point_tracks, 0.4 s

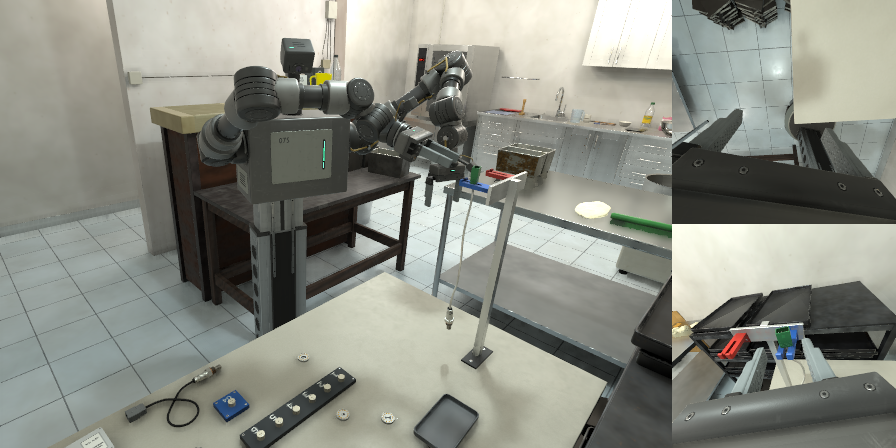R 264 -150 929, 81 49 -33, -52 32 -79, 50. L 348 -78 1310, -4 92 40, -89 15 -44, 110. Base. Camera 766, 4 -92 -40
0: (404.1, 136.6, 0.969)
1: (453.0, 155.5, 0.957)
2: (444.3, 161.2, 0.902)
10: (446.8, 163.4, 1.263)
11: (425.7, 201.8, 1.282)
12: (456.3, 196.8, 1.339)
base: (0.000, 0.000, 0.000)

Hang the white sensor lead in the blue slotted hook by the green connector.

0: (379.1, 124.1, 0.993)
1: (426.5, 142.5, 0.982)
2: (416.3, 147.3, 0.926)
10: (446.7, 163.4, 1.263)
11: (425.7, 201.8, 1.282)
12: (456.2, 196.7, 1.339)
